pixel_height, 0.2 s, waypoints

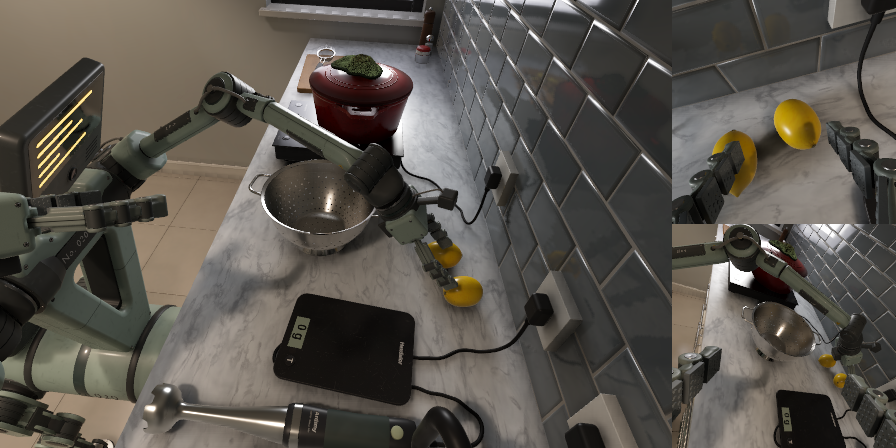R -230 287 333, 52 42 75, 85 -31 -42, 116. L 219 510 449, 65 76 -8, -13 1 -99, 86. Camera 599, 2 69 73, 100 -3 0

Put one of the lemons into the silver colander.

R129201312 L450273072498496493496
